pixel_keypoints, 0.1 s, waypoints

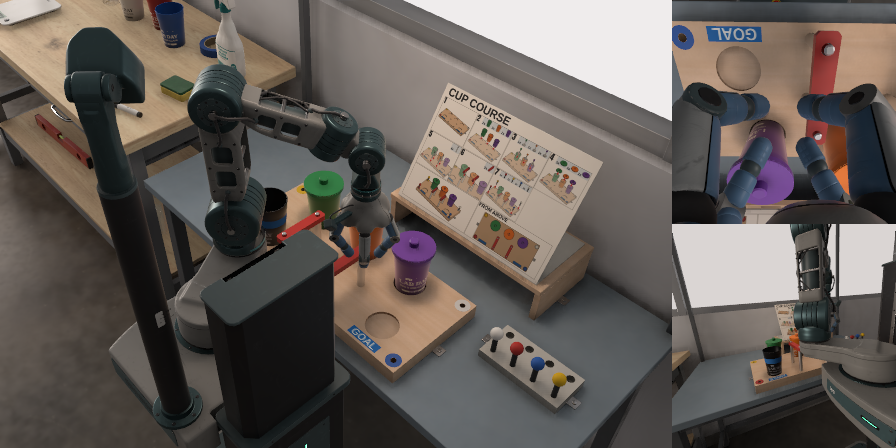R 59 56 1506, 0 74 68, 4 -68 74, 42, tips 0 -31 157, 30 0 157, 0 30 157, -30 0 157. Base. Camera 1226, 0 -74 -68

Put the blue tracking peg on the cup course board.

R539482496538559497538531494t500502500i498500500m500497500r502500500 B499500500
